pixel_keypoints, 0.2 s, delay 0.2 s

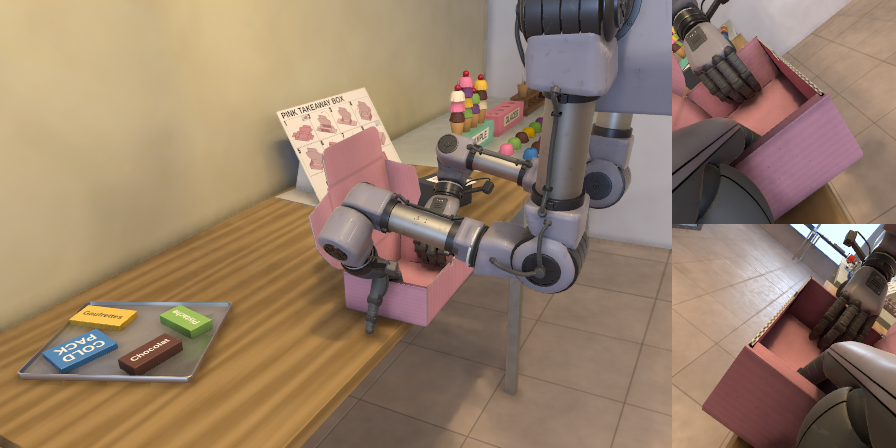R 236 78 1353, 3 95 32, -50 30 -81, 21, tips 15 30 123, 22 66 124, 5 67 124, -12 65 121, -32 66 110. L 92 167 1157, 5 93 37, -51 34 -79, 96, tips 15 12 123, 26 -106 124, 5 -107 125, -16 -107 122, -40 -102 103. Base. Camera 1387, -6 -93 -37

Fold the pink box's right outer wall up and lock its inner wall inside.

R607475499609546502601557498t500495502i500500501m500500501r500498500l501496500 L547545501534653500562612501t500500501i500500500m500497501r500500500l500500500 B500500500
